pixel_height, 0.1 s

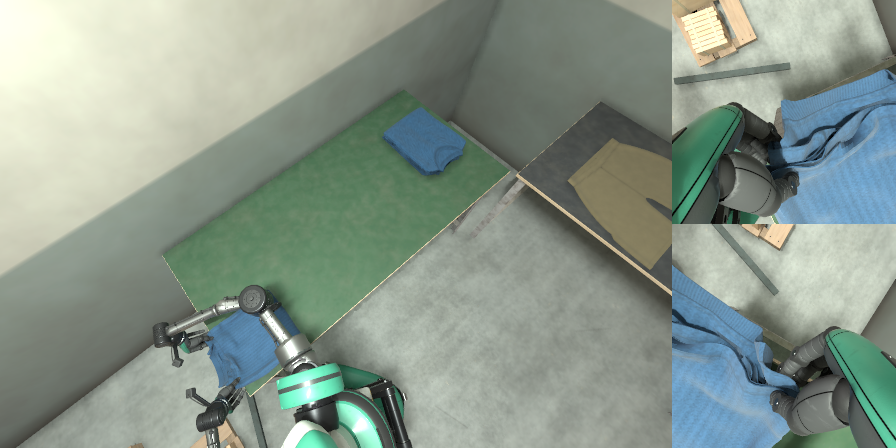R -541 1291 109, 64 69 33, -54 71 -45, 1, tips 17 43 122, 22 60 126, 3 59 126, -12 53 122, -28 54 109. L -416 1292 -38, 35 65 68, 53 -73 43, 6, tips 16 -38 122, 21 -59 125, 4 -60 124, -13 -75 121, -28 -58 110. Base. Camera 1366, -4 91 42, 100 4 0

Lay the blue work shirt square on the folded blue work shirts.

R207337093499501501499t501519491i498483493m501492496r500500500l500500500 L234380092499500502494t501495498i500504498m500502499r500501500l501500500 B500500500
